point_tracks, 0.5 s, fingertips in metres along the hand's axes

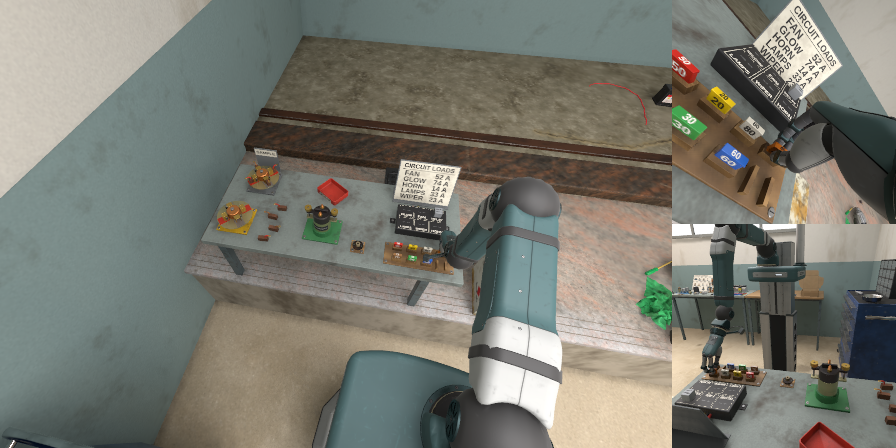R 382 97 1069, 12 51 85, 22 -85 48, 5, tips 15 38 124, 21 56 125, 4 59 124. Base. Camera 974, 0 -57 -82
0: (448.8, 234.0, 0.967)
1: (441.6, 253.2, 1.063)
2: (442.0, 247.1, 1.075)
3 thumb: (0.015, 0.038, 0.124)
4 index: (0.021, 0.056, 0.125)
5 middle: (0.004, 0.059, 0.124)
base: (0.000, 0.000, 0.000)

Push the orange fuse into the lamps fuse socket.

0: (450.6, 230.8, 0.952)
1: (443.2, 250.0, 1.049)
2: (443.5, 245.0, 1.059)
3 thumb: (0.017, 0.051, 0.119)
4 index: (0.020, 0.045, 0.121)
5 middle: (0.004, 0.055, 0.123)
